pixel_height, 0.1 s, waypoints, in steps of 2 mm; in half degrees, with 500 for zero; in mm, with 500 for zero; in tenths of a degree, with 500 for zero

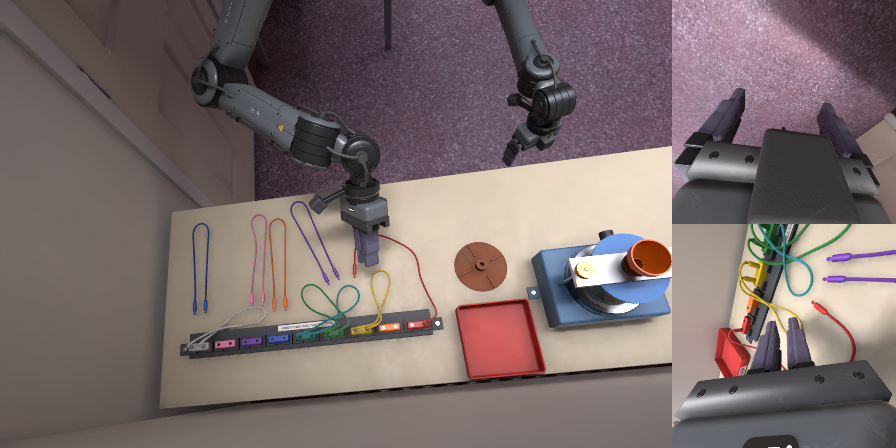R -35 790 229, 3 68 -73, -59 60 54, 14. L 375 1008 566, 0 100 0, -90 0 -44, 94. Base. Camera 1638, -12 93 35, 99 12 0

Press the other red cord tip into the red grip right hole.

R354239419494444569500 L524151315 B500500500
